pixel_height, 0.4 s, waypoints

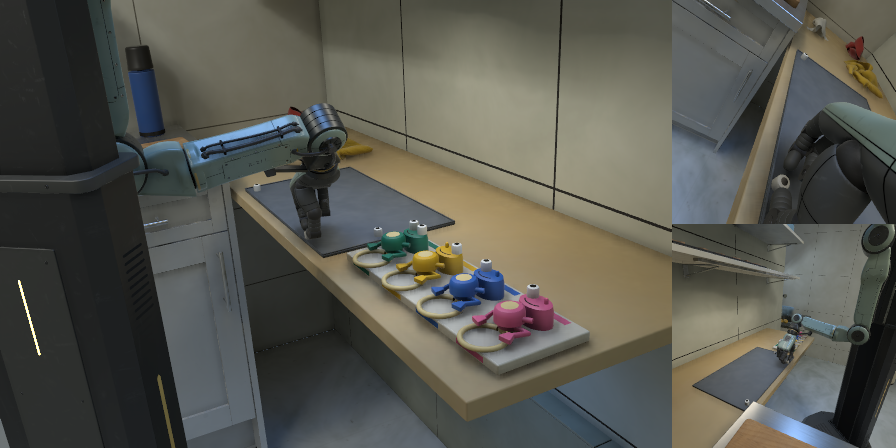R -89 481 1209, 0 100 -2, -23 2 97, 12, tips 22 34 128, 24 79 131, 8 52 90, -14 49 80. Base. Camera 493, -3 36 93, 100 8 0

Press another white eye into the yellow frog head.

R310237005500500500492t500505500i500493500m500500500r500500500 B500500500
